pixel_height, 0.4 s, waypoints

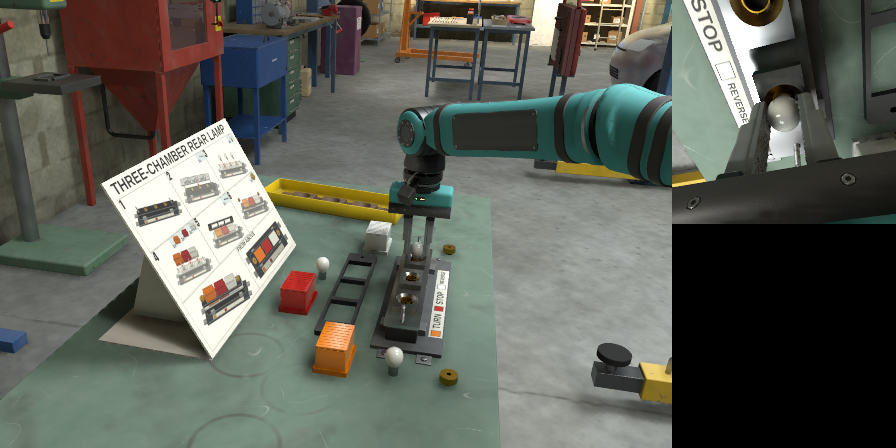R 164 476 1022, 0 100 0, -98 0 22, 24. Camera 546, 1 39 92, 100 -3 0

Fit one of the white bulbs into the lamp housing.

R415244075500500500520
